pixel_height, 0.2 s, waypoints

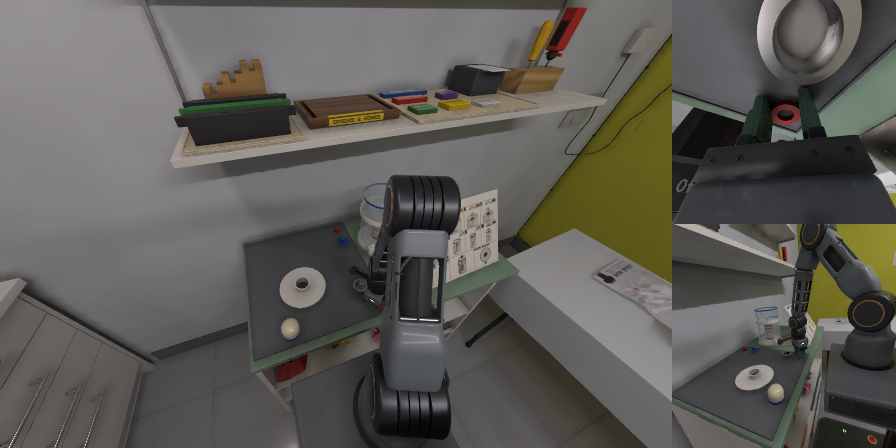R 133 725 387, 0 100 0, 51 0 86, 34. Base. Camera 744, 0 68 73, 100 0 0

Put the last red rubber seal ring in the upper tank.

R374296037501502501491 B500500500
